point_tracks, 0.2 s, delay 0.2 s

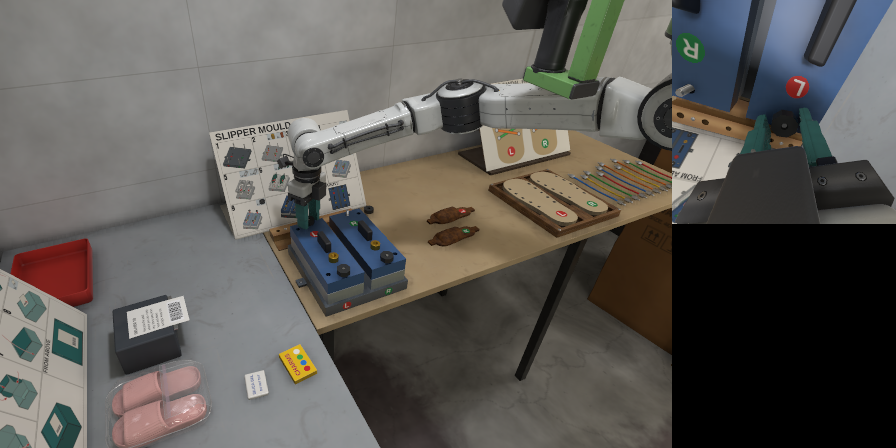R -71 -13 1102, -1 81 58, -55 48 -68, 38. Base. Camera 717, 1 -81 -58
0: (306.1, 177.1, 1.032)
1: (314.1, 212.8, 1.122)
2: (300.7, 223.3, 1.082)
base: (0.000, 0.000, 0.000)

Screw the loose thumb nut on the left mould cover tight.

0: (305.9, 177.3, 1.032)
1: (309.3, 214.1, 1.117)
2: (305.6, 222.4, 1.087)
